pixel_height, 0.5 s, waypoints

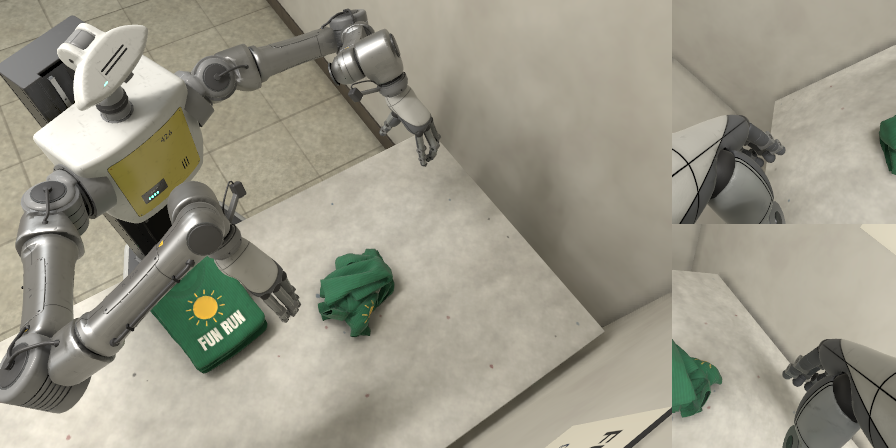R -100 861 314, 0 100 0, 81 0 -59, 104, tips 9 -10 133, 25 112 135, 7 113 135, -11 113 131. L 187 902 680, 0 100 0, -81 0 58, 104, tips 9 10 133, 25 -112 135, 7 -113 135, -11 -113 131. Base. Camera 1165, 3 89 46, 100 -3 0

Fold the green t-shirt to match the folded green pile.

R273286288500491500499t500503500i500498500m500499500r500498500 L402145263
